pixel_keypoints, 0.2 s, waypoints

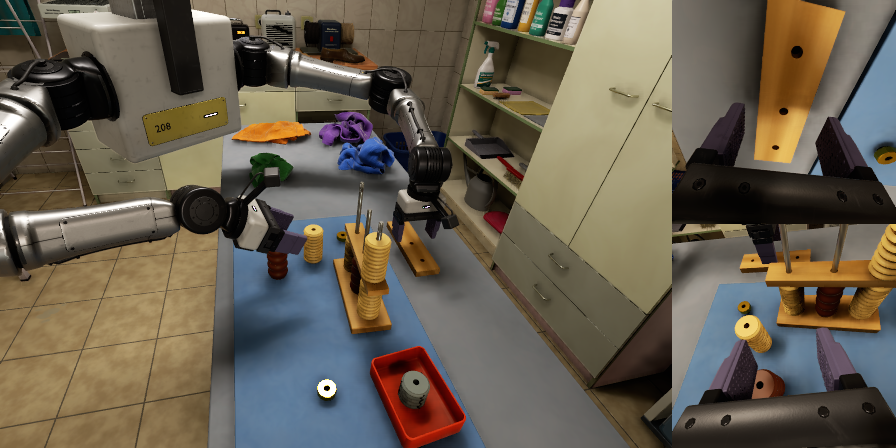R -85 16 676, 76 23 61, 42 54 -73, 62. L 184 18 855, -6 82 58, -97 8 -21, 74. Camera 553, 5 -81 -58

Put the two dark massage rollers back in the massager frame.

R384488538434491539450525547 L586443500558513500595507500
